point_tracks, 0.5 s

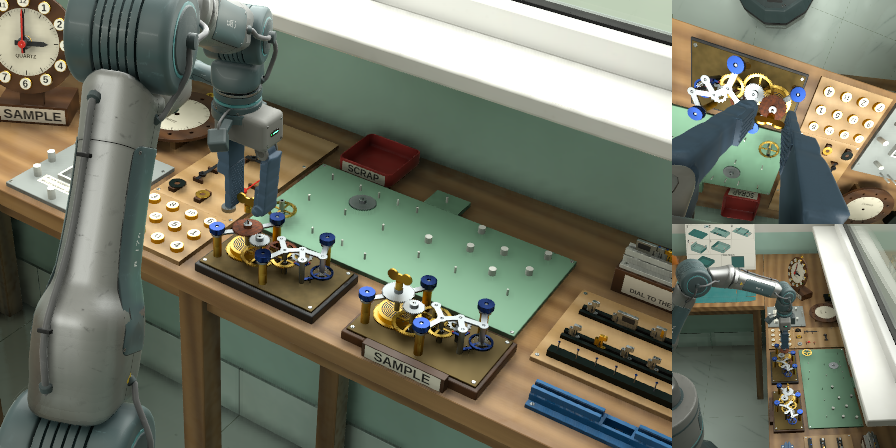R -136 -37 1547, -5 82 57, -83 -35 43, 34. Base. Camera 934, 5 -82 -56
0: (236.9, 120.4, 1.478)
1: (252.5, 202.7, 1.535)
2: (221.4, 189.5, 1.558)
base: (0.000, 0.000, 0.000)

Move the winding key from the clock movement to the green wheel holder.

0: (246.7, 122.9, 1.475)
1: (259.2, 204.1, 1.534)
2: (233.5, 193.2, 1.553)
